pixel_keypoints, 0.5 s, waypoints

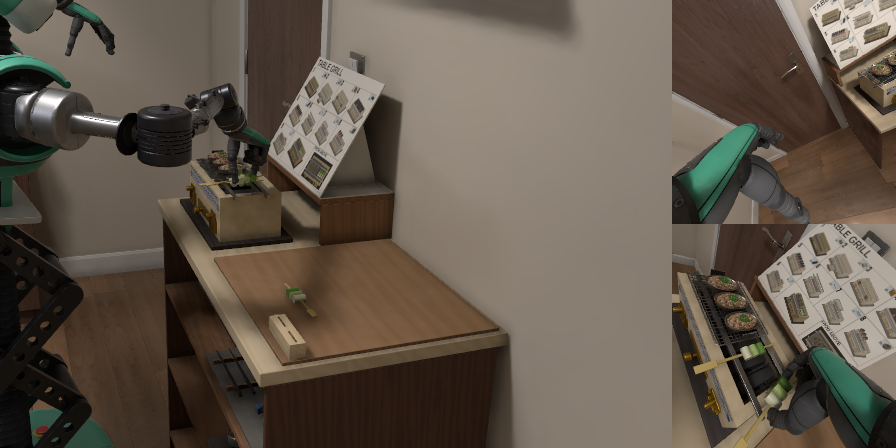R -211 -113 1840, -6 94 34, 58 -25 77, 31, tips 15 15 124, 15 78 125, 6 45 63, -10 43 56, -22 42 51. L -680 -478 2195, -5 94 34, -85 15 -51, 96, tips 15 12 123, 21 -106 124, 4 -106 125, -13 -107 122, -28 -104 102. Base. Camera 1525, 5 -94 -34

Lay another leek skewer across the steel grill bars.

R408346532400421537413418527t501509499i501491499m500500500r500500500l500500500 L252175500234242500276240500 B500500500
